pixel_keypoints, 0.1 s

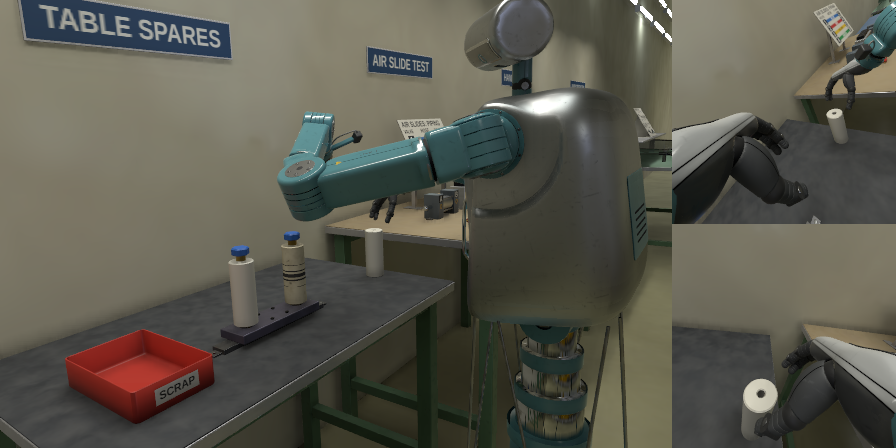R 140 -23 1597, -36 93 0, -39 -15 91, 80, tips 15 -1 124, 21 94 125, 4 94 125. L -10 -76 1318, 27 90 35, 35 25 -90, 56, tips 15 -11 125, 21 -83 125, 4 -83 125. Camera 472, -5 -98 -19

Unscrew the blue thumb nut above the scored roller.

R557435500550491503537485497t500500501i500500500m500500500 L473393495494461487476460487t500500500i500500500m500500501
